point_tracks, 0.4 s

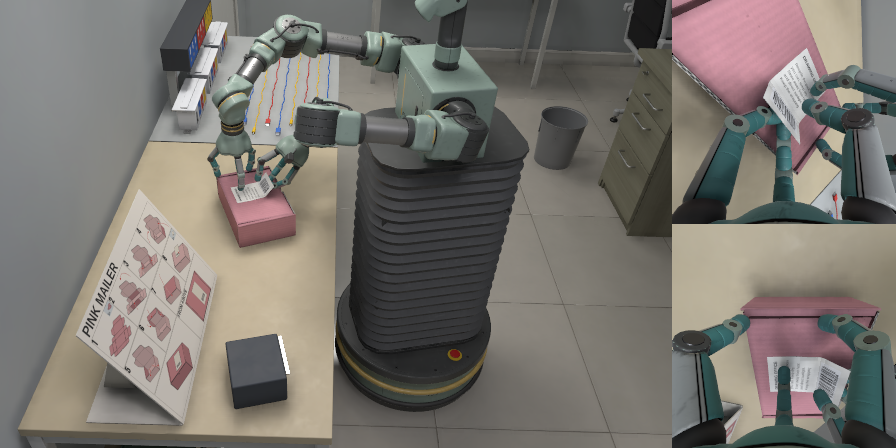R -279 -137 1743, -5 74 67, 99 14 -8, 85, tips 0 -51 147, 44 25 147, -43 25 147. L -186 -116 1718, -63 72 31, -70 -35 -62, 16, tips 0 32 147, 8 -5 145, -6 -4 145. Base. Camera 1105, 3 -77 -64
0: (232.4, 138.2, 1.663)
1: (216.4, 171.5, 1.748)
2: (253.3, 176.6, 1.739)
3: (0.000, -0.051, 0.147)
4: (0.044, 0.025, 0.147)
5: (-0.043, 0.025, 0.147)
10: (293.9, 147.9, 1.681)
11: (262.3, 178.1, 1.707)
12: (272.4, 183.3, 1.729)
13: (0.000, 0.032, 0.147)
14: (0.008, -0.005, 0.145)
15: (-0.006, -0.004, 0.145)
base: (0.000, 0.000, 0.000)

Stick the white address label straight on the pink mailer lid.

0: (232.7, 141.0, 1.666)
1: (215.8, 173.2, 1.752)
2: (254.5, 178.8, 1.744)
3: (0.000, -0.050, 0.147)
5: (-0.051, 0.027, 0.148)
10: (293.4, 148.3, 1.681)
11: (262.1, 178.6, 1.707)
12: (271.8, 183.6, 1.728)
14: (0.005, -0.004, 0.144)
15: (-0.005, -0.004, 0.145)
